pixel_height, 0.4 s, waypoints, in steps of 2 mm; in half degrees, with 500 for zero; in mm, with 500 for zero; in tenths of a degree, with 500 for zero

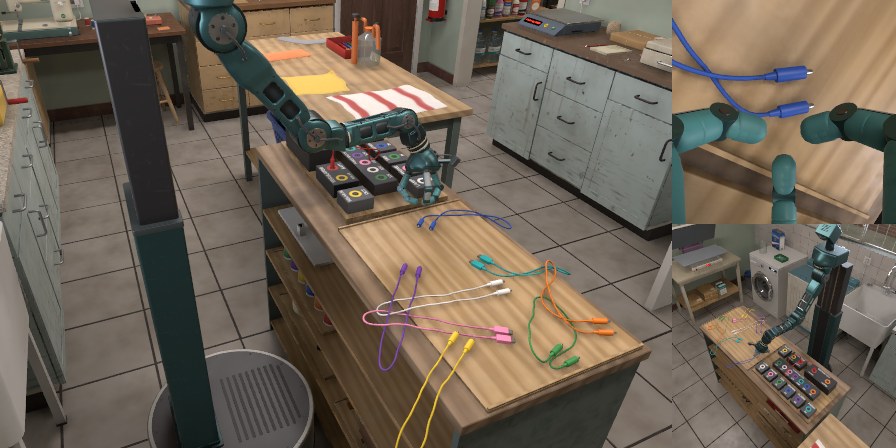R 252 781 1306, 4 89 -45, -83 -23 -51, 28, tips 0 -23 136, 19 11 136, -19 11 136. Base. Camera 1717, 1 54 84, 100 -1 0

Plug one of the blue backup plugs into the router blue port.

R421220447500506500501t500500500i499500500m501500500 B500500500
